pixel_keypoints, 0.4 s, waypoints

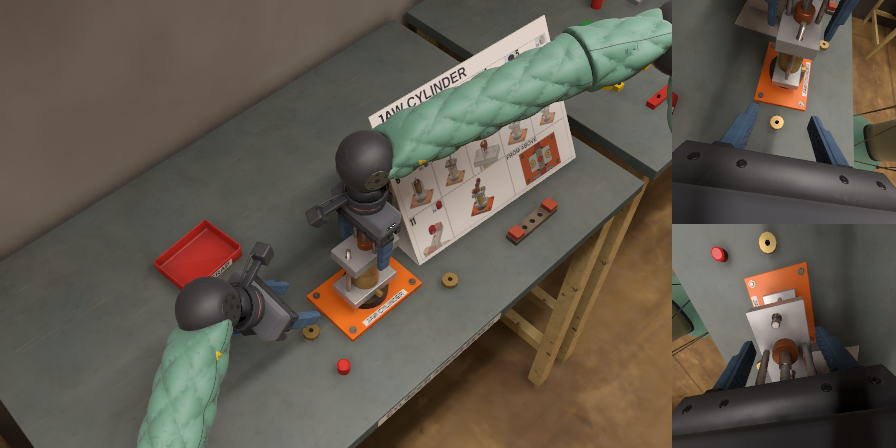R 47 37 1306, 2 61 79, -67 -58 46, 76. L -63 125 1257, 53 5 85, 68 58 -46, 64. Base. Camera 2060, -2 -61 -79

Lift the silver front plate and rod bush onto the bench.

R529462501 L413620501 B500500500
